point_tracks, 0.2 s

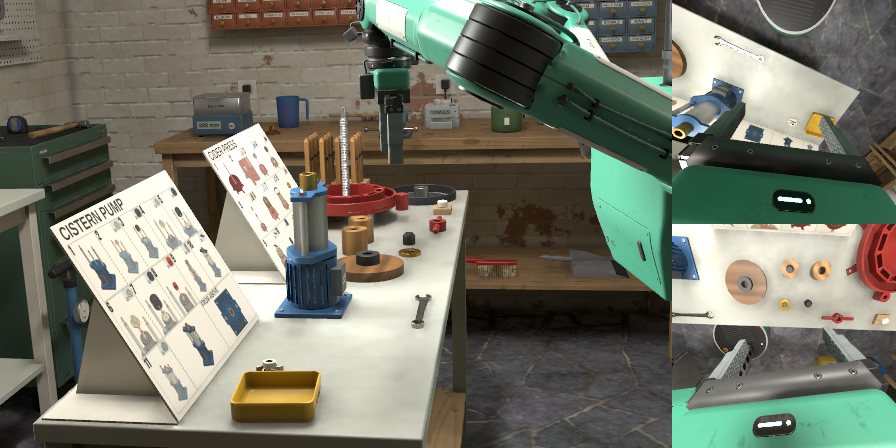R 126 -249 1925, 4 97 23, -5 -23 97, 110. L 82 -111 1388, 4 97 23, 5 23 -97, 110. Base. Camera 521, -4 -97 -23
0: (394.4, 43.1, 1.897)
1: (399.7, 105.6, 1.862)
2: (392.7, 99.1, 1.988)
10: (388.0, 66.7, 1.360)
11: (395.2, 155.3, 1.325)
12: (385.9, 142.0, 1.451)
base: (0.000, 0.000, 0.000)

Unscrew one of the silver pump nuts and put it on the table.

0: (394.1, 44.5, 1.906)
1: (399.4, 106.6, 1.869)
2: (392.4, 100.5, 1.996)
10: (387.7, 66.5, 1.368)
11: (394.9, 154.2, 1.332)
12: (385.8, 141.7, 1.458)
base: (0.000, -0.032, -0.088)
